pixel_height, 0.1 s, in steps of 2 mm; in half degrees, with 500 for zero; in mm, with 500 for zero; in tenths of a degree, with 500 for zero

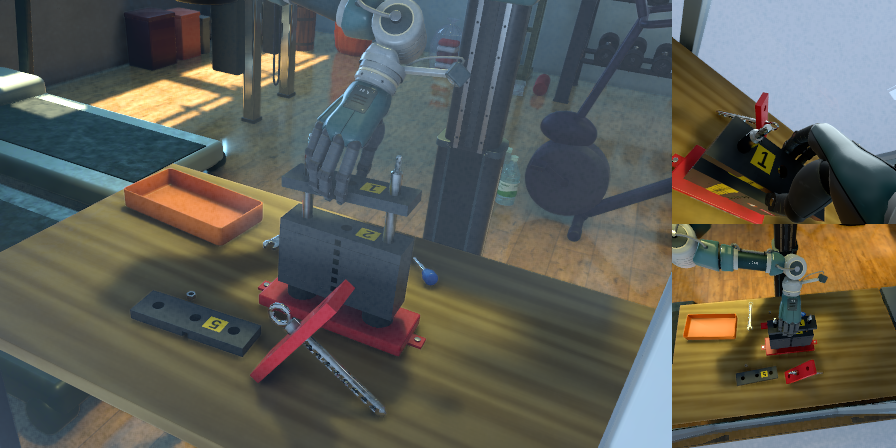R 46 370 763, -8 100 5, -50 0 -86, 48, tips 15 15 124, 21 77 125, 4 81 126, -13 82 122, -28 74 109. Base. Camera 1395, 4 49 87, 100 -7 0

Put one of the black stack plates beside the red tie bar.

R350166527500500500486t501531492i500482496m500488497r500495499l500500500 B500500500
